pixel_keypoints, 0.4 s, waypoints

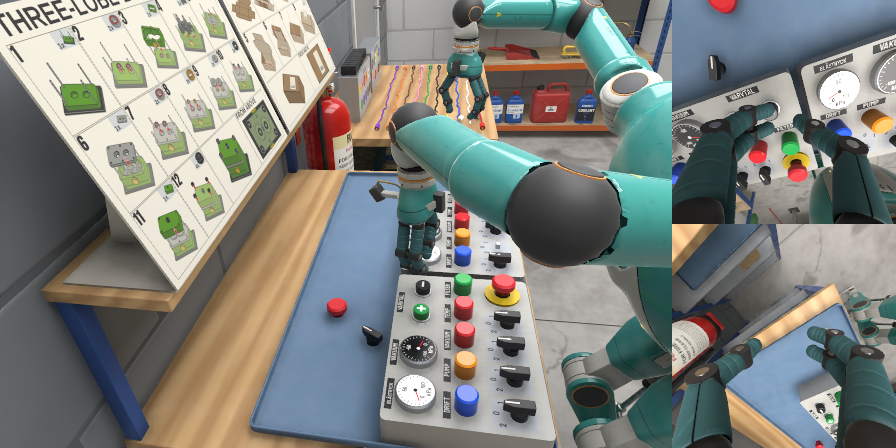R 322 -294 1227, 7 83 55, 73 33 -60, 50, tips 0 -34 146, 12 33 147, -12 33 147. L 146 57 809, 14 84 53, 54 -51 67, 20, tips 0 19 145, 12 -18 146, -12 -18 146. Base. Camera 1435, -8 -84 -54

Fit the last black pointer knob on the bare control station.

R627258500611325502636334498t500500500i500500500m500500500 L533521454549601455534622457t500500500i500501500m500501500
